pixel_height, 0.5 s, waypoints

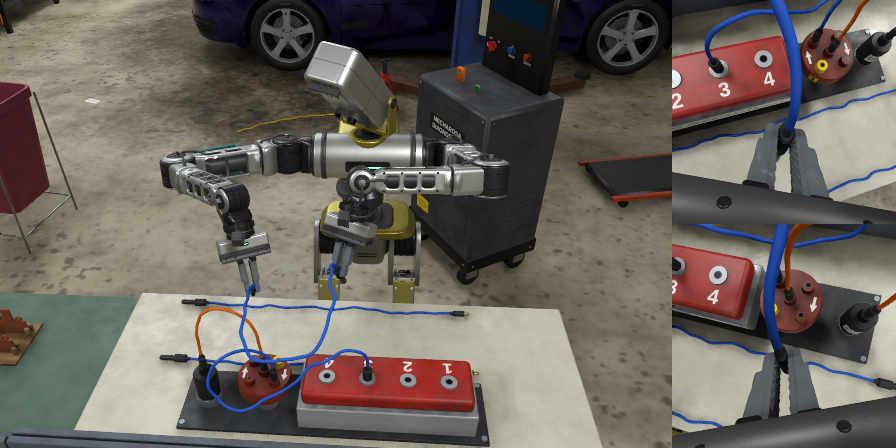R -206 910 1020, 16 90 -41, -93 0 -37, 10. L -8 878 1041, -24 89 -39, -85 0 52, 13. Base. Camera 1185, -1 58 81, 100 2 0

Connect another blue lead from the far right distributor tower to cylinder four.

R248339193496500498490 L337327206496500502487 B500500500
